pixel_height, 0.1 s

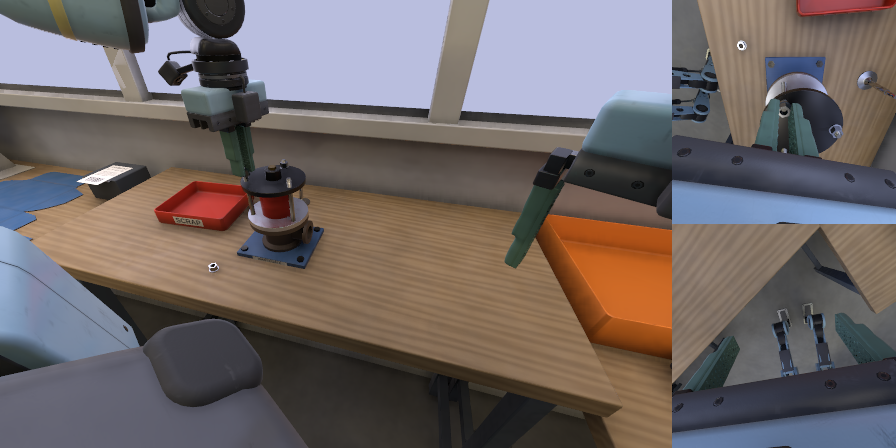R 196 150 128, 0 100 0, 70 0 -71, 110. L -154 182 418, 0 100 0, 48 0 88, 12. Camera 356, 0 58 81, 100 0 0

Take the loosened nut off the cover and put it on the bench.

R611290207 L242164177500500500488
